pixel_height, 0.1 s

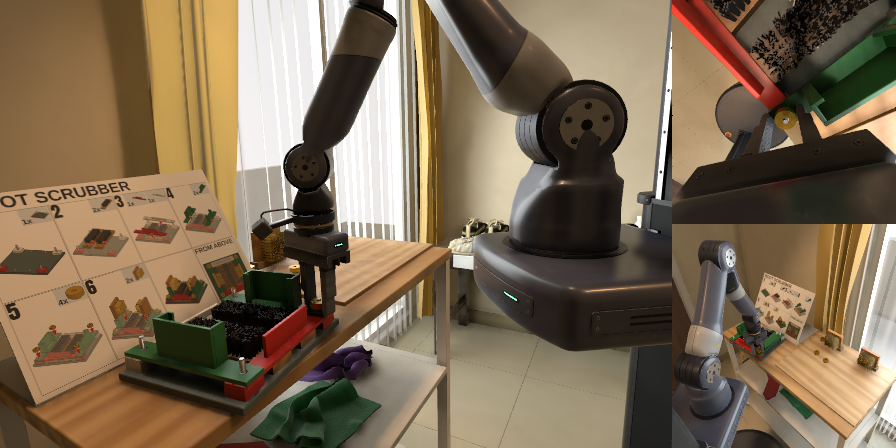R -43 262 644, 0 100 0, -67 0 74, 36. Base. Camera 314, -1 20 98, 100 6 0

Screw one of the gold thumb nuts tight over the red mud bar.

R318299057500500500501 B500500500
